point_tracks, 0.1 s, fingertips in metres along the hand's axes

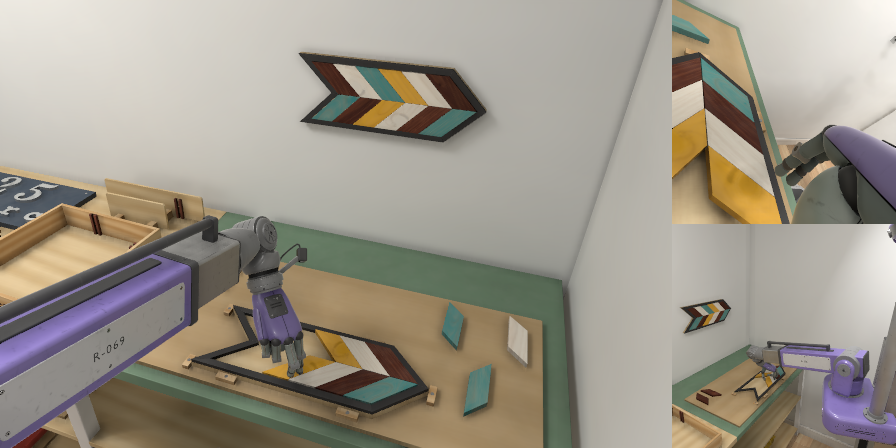R -88 245 938, -2 85 53, 44 48 -76, 50, tips 14 16 122, 24 80 123, 7 80 123, -8 31 79, -18 32 70. Base. Camera 775, 2 -85 -53
0: (285.2, 306.2, 0.875)
1: (280.2, 343.4, 0.964)
2: (294.3, 369.1, 0.912)
3 thumb: (0.014, 0.016, 0.122)
4 index: (0.024, 0.080, 0.123)
5 middle: (0.007, 0.080, 0.123)
6 ring: (-0.008, 0.031, 0.079)
7 little: (-0.018, 0.032, 0.070)
base: (0.000, 0.000, 0.000)

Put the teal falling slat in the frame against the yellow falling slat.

0: (284.4, 305.9, 0.875)
1: (279.5, 343.1, 0.965)
2: (293.6, 368.8, 0.912)
3 thumb: (0.015, 0.016, 0.122)
4 index: (0.024, 0.081, 0.123)
6 ring: (-0.008, 0.031, 0.078)
7 little: (-0.018, 0.033, 0.070)
base: (-0.001, -0.004, 0.000)
